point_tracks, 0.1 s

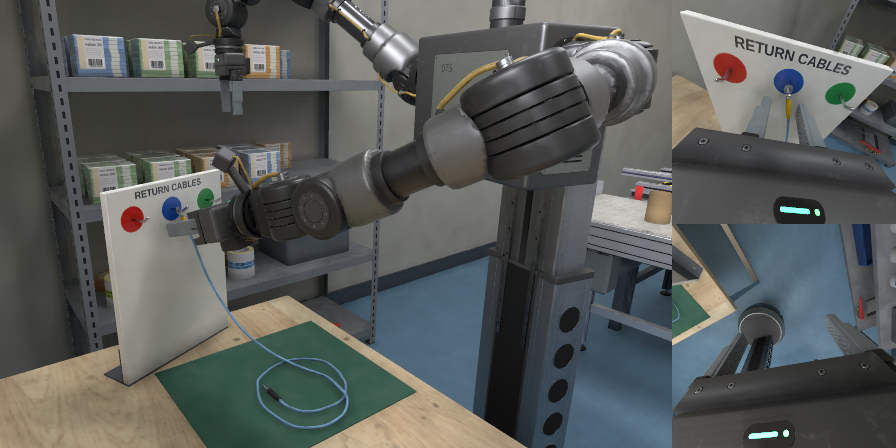R -244 -271 1149, -1 96 28, -41 -26 87, 110. L -230 3 755, -83 12 55, 51 -24 83, 35. Base. Camera 451, 1 -96 -28
0: (228.0, 53.0, 1.116)
1: (237.1, 108.7, 1.093)
2: (224.7, 105.7, 1.206)
10: (241.9, 215.0, 0.689)
11: (198.6, 220.6, 0.778)
12: (171.2, 229.3, 0.732)
base: (0.000, 0.000, 0.000)

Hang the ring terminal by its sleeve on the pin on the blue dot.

0: (228.1, 52.9, 1.115)
1: (237.2, 108.7, 1.092)
2: (224.8, 105.6, 1.206)
10: (261.2, 217.5, 0.672)
11: (222.5, 220.3, 0.774)
12: (178.3, 235.1, 0.700)
